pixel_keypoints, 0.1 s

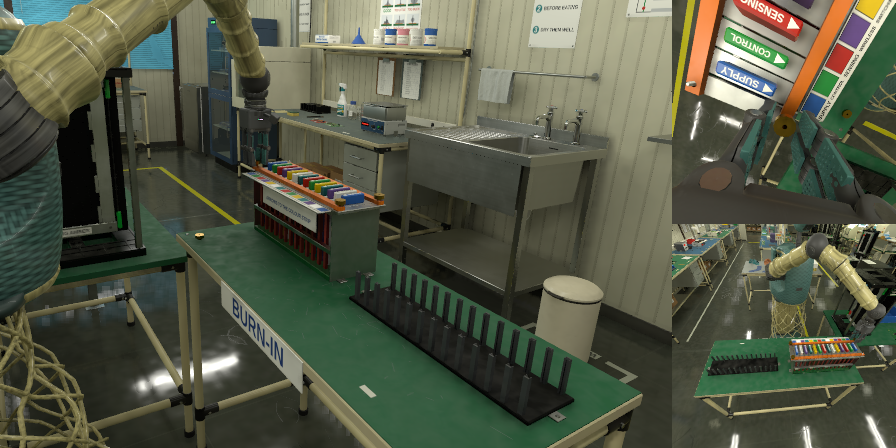R -239 -196 1569, -4 95 31, -76 17 -63, 32. Base. Camera 538, 4 -95 -32

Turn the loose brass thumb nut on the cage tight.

R419339499427399499412401499 B500500500
